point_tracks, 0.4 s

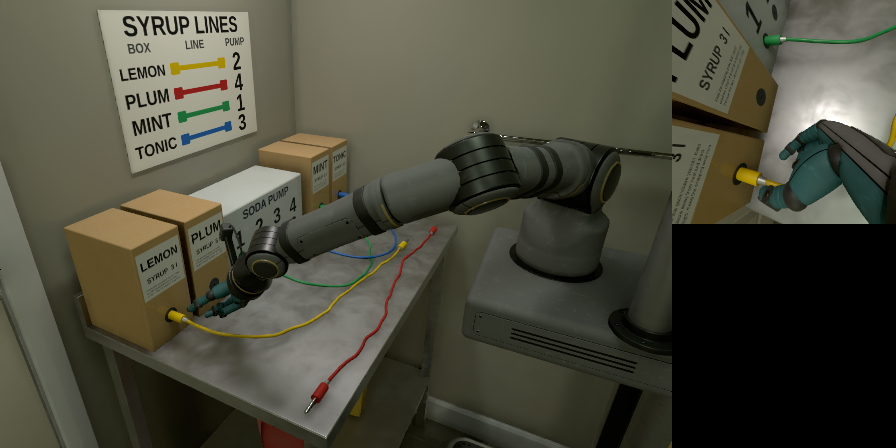R -238 154 773, -89 43 12, 31 38 87, 24, tips 13 14 104, 12 65 105, 5 36 62. Base. Camera 539, 0 -90 -43
0: (260.0, 281.4, 0.759)
1: (194.2, 306.9, 0.754)
2: (208.3, 312.0, 0.792)
3: (0.013, 0.014, 0.104)
4: (0.012, 0.065, 0.105)
5: (0.005, 0.036, 0.062)
base: (0.000, 0.000, 0.000)

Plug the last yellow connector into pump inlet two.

0: (304.5, 229.2, 0.806)
1: (256.0, 274.6, 0.797)
2: (264.6, 273.3, 0.840)
3: (0.012, 0.014, 0.104)
4: (0.012, 0.064, 0.105)
5: (0.005, 0.036, 0.063)
